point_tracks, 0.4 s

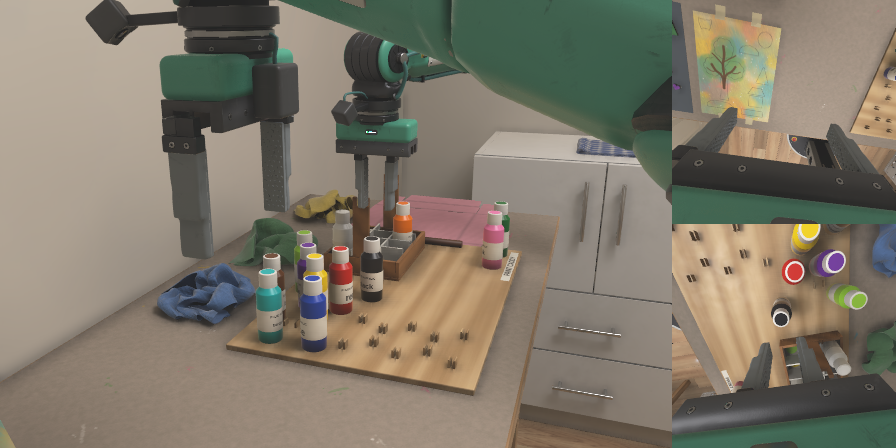R 60 -35 988, 2 95 30, -93 -10 36, 30. L -72 -6 501, 1 95 30, 37 -28 89, 110. Base. Camera 1242, -1 -95 -30
0: (375.7, 119.2, 0.951)
1: (391.5, 200.8, 0.979)
2: (359.5, 198.0, 0.997)
10: (230.3, 52.0, 0.465)
11: (278.0, 194.1, 0.559)
12: (192.0, 241.3, 0.443)
base: (0.000, 0.000, 0.000)

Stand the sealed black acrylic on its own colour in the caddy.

0: (371.4, 139.6, 0.940)
1: (387.2, 221.7, 0.967)
2: (354.8, 218.3, 0.985)
10: (230.7, 52.0, 0.466)
11: (278.1, 194.0, 0.559)
12: (192.3, 241.1, 0.444)
